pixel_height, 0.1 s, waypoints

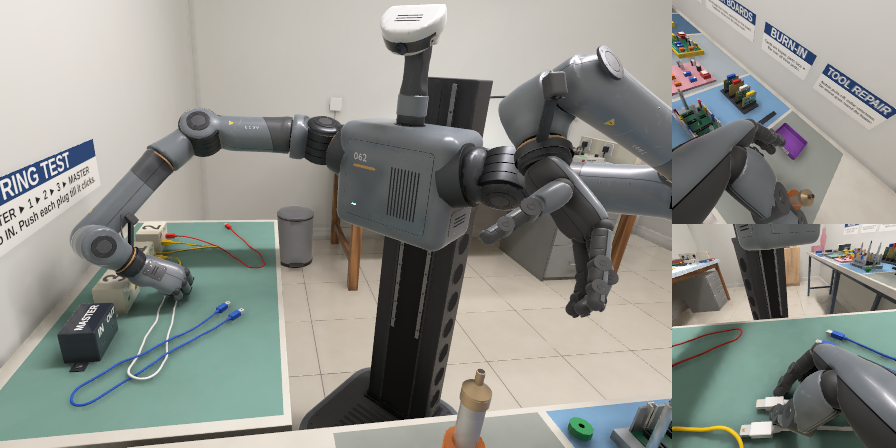R -343 493 813, -3 78 62, 98 15 -14, 1, tips 18 32 124, 24 57 125, 6 44 72, -13 40 63. L 229 185 379, -60 62 -51, -80 -41 45, 96, tips 17 13 122, 29 -106 123, 6 -107 125, -18 -107 121. Base. Camera 506, 2 36 93, 100 -5 0

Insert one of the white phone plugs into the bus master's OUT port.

R178279033500487499499t501507499i500496499m500500495r500500496 L538266321 B500500501
